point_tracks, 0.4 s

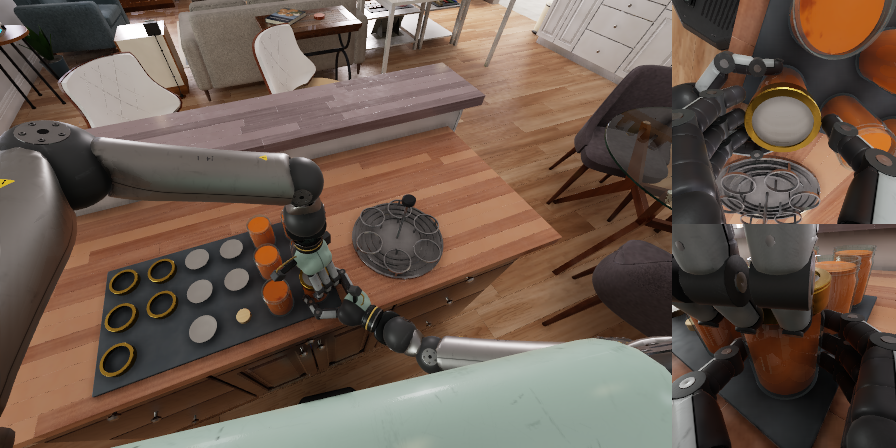R -47 164 727, -83 -36 43, 55 -67 49, 63, tips 0 -41 145, 23 40 147, 0 39 147, -23 39 147. L -56 124 678, 0 60 80, -65 -61 45, 72, tips 0 46 145, 23 -43 146, 0 -44 147, -23 -43 146. Base. Camera 735, 0 -59 -80
0: (356.3, 308.7, 0.675)
1: (307.4, 298.6, 0.706)
2: (325.9, 273.8, 0.747)
3: (0.000, -0.041, 0.145)
4: (0.023, 0.040, 0.147)
5: (0.000, 0.039, 0.147)
6: (-0.023, 0.039, 0.147)
10: (308.4, 248.1, 0.582)
11: (300.8, 261.3, 0.699)
12: (324.0, 287.5, 0.657)
13: (0.000, 0.046, 0.145)
14: (0.023, -0.043, 0.146)
15: (0.000, -0.044, 0.147)
16: (-0.023, -0.043, 0.146)
base: (0.000, 0.000, 0.000)

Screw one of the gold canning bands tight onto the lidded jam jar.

0: (356.5, 308.7, 0.675)
1: (309.3, 296.2, 0.710)
2: (324.5, 276.0, 0.743)
3: (0.000, -0.010, 0.137)
4: (0.023, 0.022, 0.144)
5: (0.000, 0.022, 0.144)
6: (-0.023, 0.022, 0.144)
10: (309.1, 247.9, 0.582)
11: (300.6, 262.0, 0.698)
12: (324.7, 286.3, 0.659)
13: (0.000, 0.044, 0.145)
14: (0.023, -0.041, 0.146)
15: (0.000, -0.042, 0.147)
16: (-0.023, -0.041, 0.146)
